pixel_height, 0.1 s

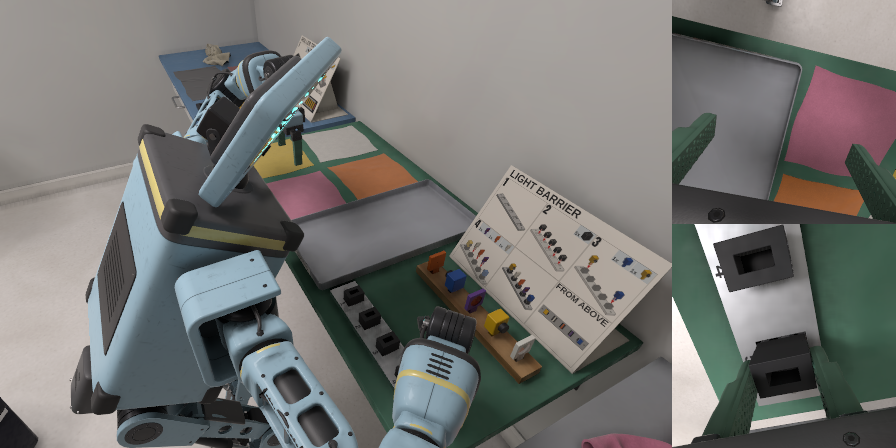R 184 782 433, -1 100 -1, 89 2 45, 44. L -127 546 1008, 1 100 0, -45 0 90, 110. Base. Camera 830, 0 62 78, 100 0 0

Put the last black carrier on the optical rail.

R431400043500501500494 B500500500
